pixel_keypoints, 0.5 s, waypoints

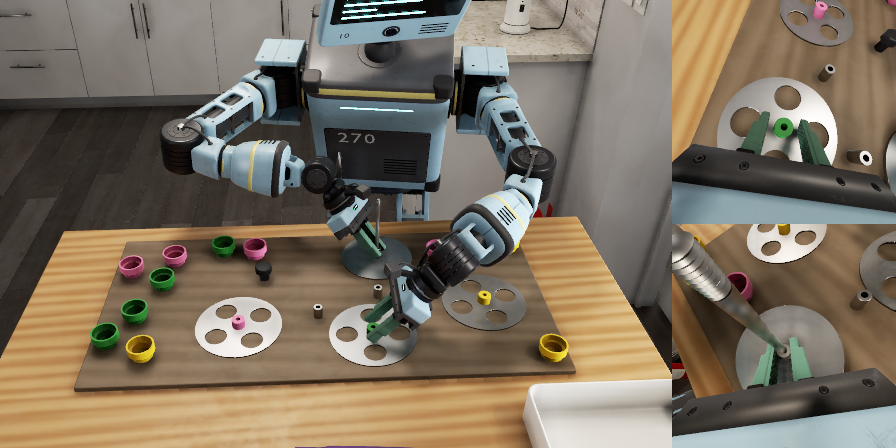R 90 55 1468, 60 77 20, -43 52 -74, 17. L 71 195 1276, -67 62 41, -4 -58 82, 40. Base. Camera 920, -1 -82 -57

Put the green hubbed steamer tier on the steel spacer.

R504471500541525503532543497 L583592498536642485538653511 B500500500
